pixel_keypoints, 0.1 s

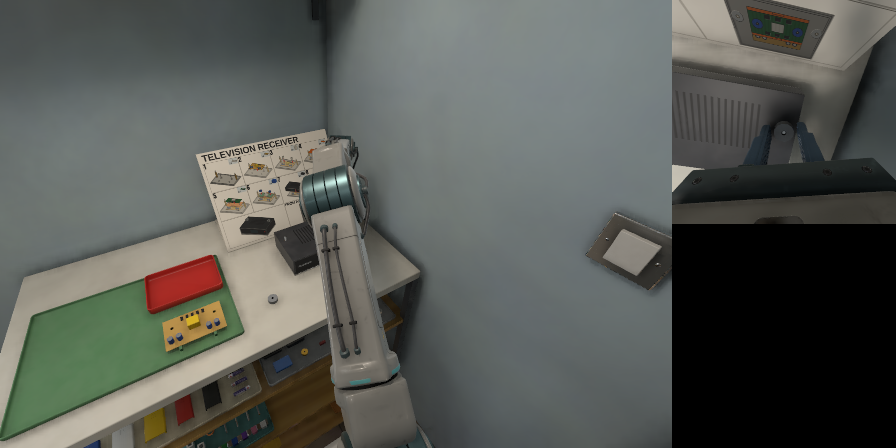R 11 -25 949, 0 79 61, 70 -43 57, 34. Base. Camera 1485, 0 -79 -61

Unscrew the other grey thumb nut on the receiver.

R503437499495490506510483494 B500500500
